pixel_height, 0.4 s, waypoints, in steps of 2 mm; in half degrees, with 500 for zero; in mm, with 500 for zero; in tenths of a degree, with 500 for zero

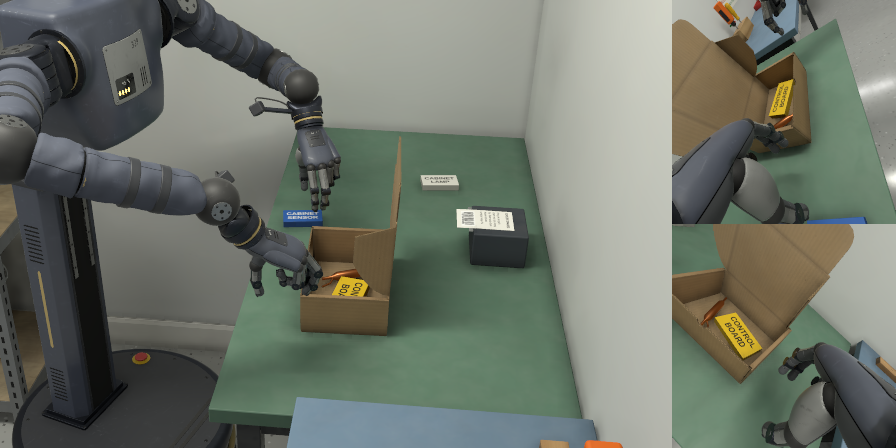R -74 851 1242, -2 99 10, 98 0 18, 62, tips 15 8 124, 23 85 126, 6 85 125, -10 40 66, -22 39 60. L -34 877 1617, 1 100 0, -35 0 94, 74, tips 15 -2 124, 24 -91 126, 6 -91 126, -10 -40 66, -21 -40 60. Base. Camera 1785, 1 50 86, 100 -2 0

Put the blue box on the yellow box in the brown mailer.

R282286467499500500499t500500500i500500500m500500500r500499500l500500500 L301180450501532501499i500500500m500500500r500500500l499500499 B500500500
